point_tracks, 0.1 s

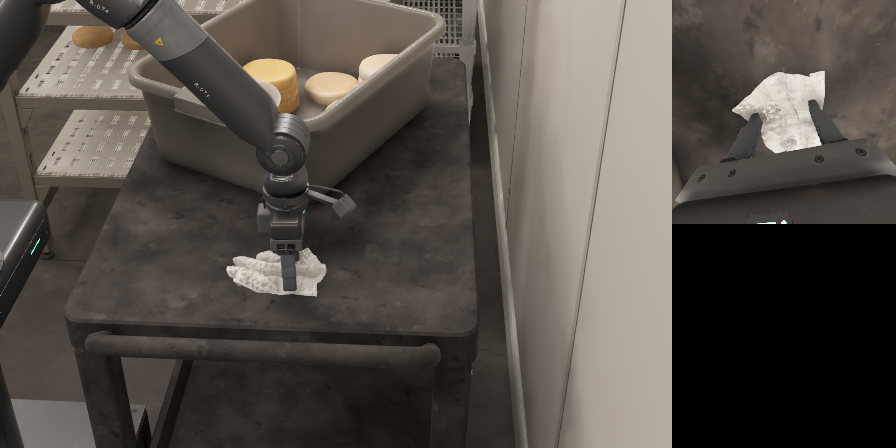R -70 69 1562, 2 82 57, -2 57 -82, 67. Camera 1781, -2 -82 -57
0: (286.1, 203.1, 1.494)
1: (291.6, 250.6, 1.598)
2: (288.5, 284.3, 1.526)

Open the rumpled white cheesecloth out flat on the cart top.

0: (286.1, 202.7, 1.501)
1: (292.3, 242.9, 1.621)
2: (287.8, 291.7, 1.516)
